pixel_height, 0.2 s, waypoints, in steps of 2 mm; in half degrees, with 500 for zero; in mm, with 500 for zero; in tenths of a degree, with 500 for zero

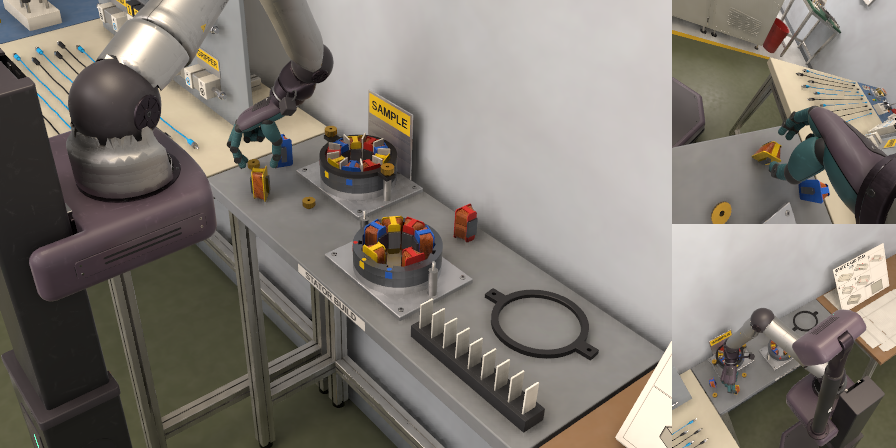R -173 870 1427, 0 100 0, -99 0 15, 45, tips 15 17 124, 24 76 125, 6 77 125, -10 41 65, -22 39 58. Base. Camera 1806, -1 58 81, 100 2 0

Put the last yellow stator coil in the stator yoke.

R257162466502500499505t500498500i500503500m500502500r500499501l500500502 B501500500
